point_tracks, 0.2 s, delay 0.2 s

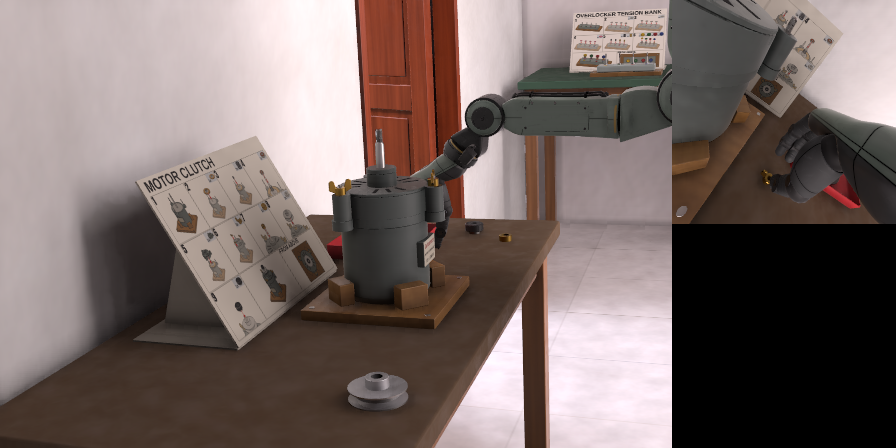R 164 28 1819, 6 97 24, -92 -4 40, 30, tips 19 32 149, 31 81 150, 8 81 150, -13 48 80. Camera 539, -7 -97 -24
0: (420.0, 174.9, 1.790)
1: (435.1, 238.4, 1.809)
2: (409.6, 237.0, 1.829)
3: (0.019, 0.032, 0.149)
4: (0.031, 0.081, 0.150)
5: (0.008, 0.081, 0.150)
6: (-0.013, 0.048, 0.080)

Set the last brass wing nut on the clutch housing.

0: (422.9, 187.3, 1.796)
1: (438.3, 250.4, 1.814)
2: (413.1, 249.0, 1.835)
3: (0.019, 0.031, 0.149)
5: (0.008, 0.082, 0.150)
6: (-0.014, 0.048, 0.079)
